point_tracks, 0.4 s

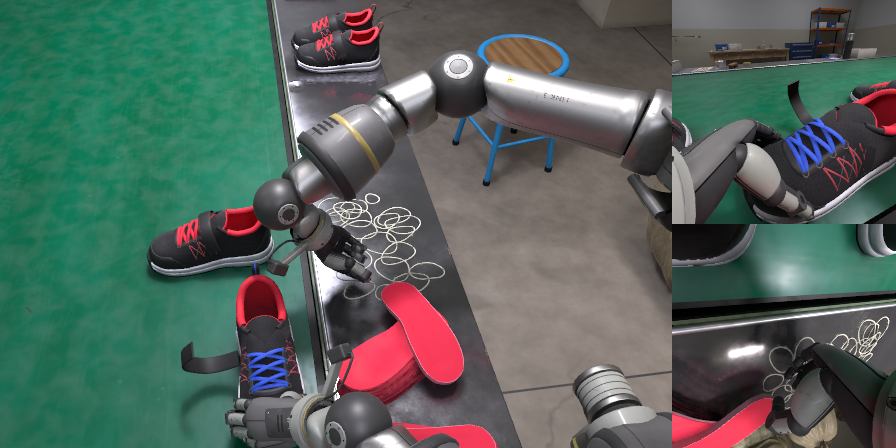R 53 89 990, 84 54 1, -9 11 99, 15, tips 14 20 90, 14 59 92, 5 37 62, -8 34 55, -18 33 50. L -88 240 851, -9 14 99, 99 -9 10, 75, tips 13 5 105, 17 -82 106, 4 -83 106, -10 -86 102, -22 -81 90. Camera 788, 0 -72 -70
0: (304.3, 238.4, 0.989)
1: (370.7, 279.6, 0.973)
2: (367.5, 280.1, 1.008)
3: (0.014, 0.020, 0.090)
4: (0.014, 0.059, 0.092)
5: (0.005, 0.037, 0.062)
6: (-0.008, 0.034, 0.055)
7: (-0.018, 0.033, 0.050)
10: (267.6, 416.5, 0.733)
11: (304.7, 397.6, 0.856)
12: (233.5, 406.1, 0.846)
13: (0.013, 0.005, 0.105)
14: (0.017, -0.082, 0.106)
15: (0.004, -0.083, 0.106)
16: (-0.010, -0.086, 0.102)
17: (-0.022, -0.081, 0.090)

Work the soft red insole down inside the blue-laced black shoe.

0: (317.5, 202.4, 0.945)
1: (375.3, 258.6, 0.957)
2: (362.8, 259.2, 0.993)
3: (0.014, 0.017, 0.090)
4: (0.014, 0.062, 0.092)
10: (267.8, 416.8, 0.733)
11: (299.4, 398.6, 0.855)
12: (239.2, 406.0, 0.847)
13: (0.011, -0.036, 0.103)
14: (0.017, -0.061, 0.107)
15: (0.003, -0.072, 0.106)
16: (-0.010, -0.080, 0.103)
17: (-0.022, -0.079, 0.091)
